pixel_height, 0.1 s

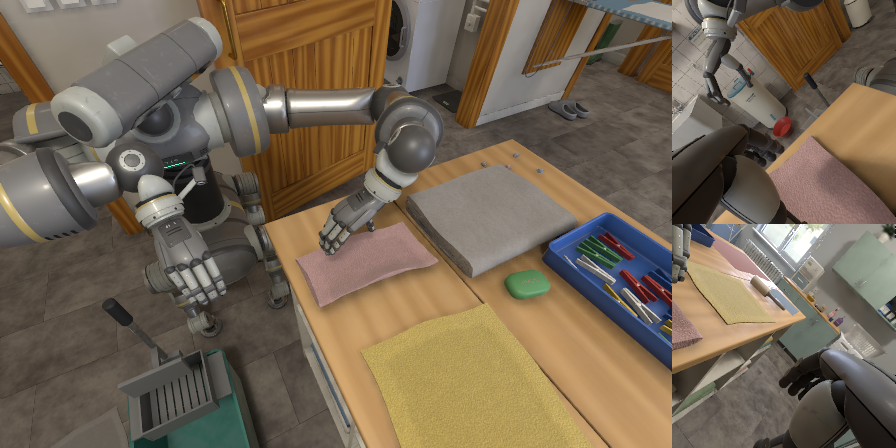R -203 452 287, 13 98 -16, 60 -21 -77, 54, tips 13 6 104, 17 73 106, 3 73 105, -11 73 102, -23 75 92. L 22 476 402, 0 100 0, 93 0 38, 81, tips 12 10 103, 18 -88 104, 3 -89 105, -11 -89 102, -24 -87 86. Camera 563, 0 74 67, 100 0 0

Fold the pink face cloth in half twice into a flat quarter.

R210279112500500500501t500500500i500500500m500500500r500500500l500501500 L356239064500498500500t500499500i500501500m500501500r500501500l500501500
